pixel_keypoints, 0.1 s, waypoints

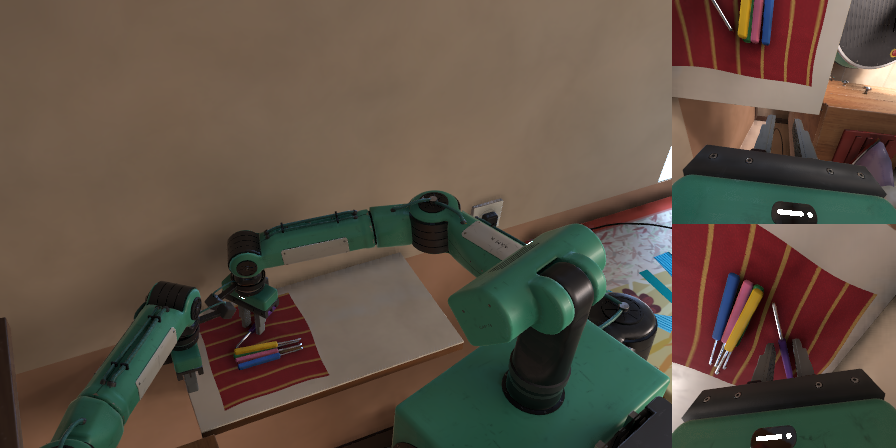R -176 214 1535, 0 75 66, -85 -35 39, 26. L -275 292 1360, 0 75 66, 35 62 -70, 26. Camera 1184, 1 -76 -65

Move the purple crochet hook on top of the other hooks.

R414590500423652503411644498 L346667501357743500352715500
